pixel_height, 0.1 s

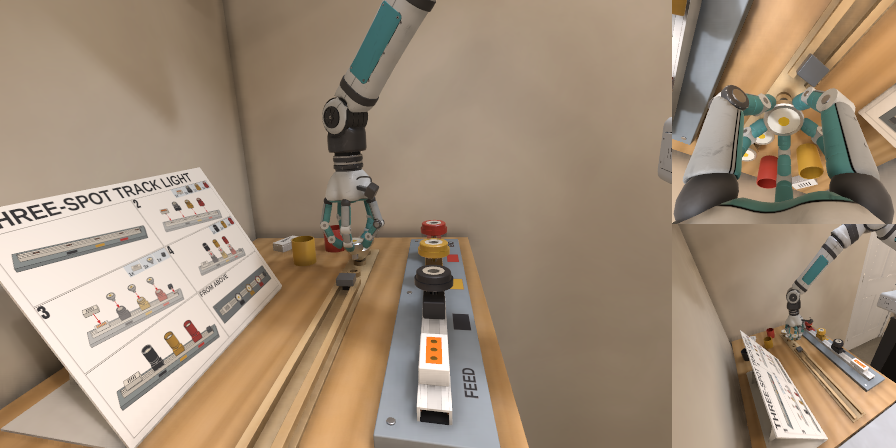R 18 229 745, 0 100 0, -85 0 53, 42, tips 0 -29 146, 28 -8 146, 17 23 146, -17 24 146, -28 -8 146. Base. Camera 318, -2 25 97, 100 8 0

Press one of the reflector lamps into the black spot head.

R359228122500500500486t500536475i452515457m471459457r529460458l547515458
